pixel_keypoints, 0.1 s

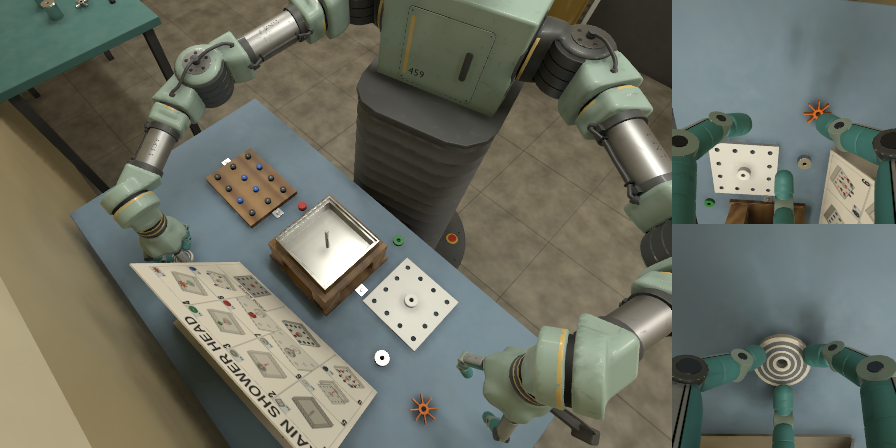R -364 77 873, 1 48 87, 95 -28 14, 36, tips 0 -26 145, 23 13 145, -23 12 145. L 244 263 590, 1 48 88, -20 86 -47, 62, tips 0 39 146, 34 -20 147, -34 -19 147. Base. Camera 818, -1 -48 -88

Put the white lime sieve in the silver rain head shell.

R324512499336550501353543498t500520491i473485485m525486485 L683734500652786502652708498t500500500i500500500m500499500 B500500500
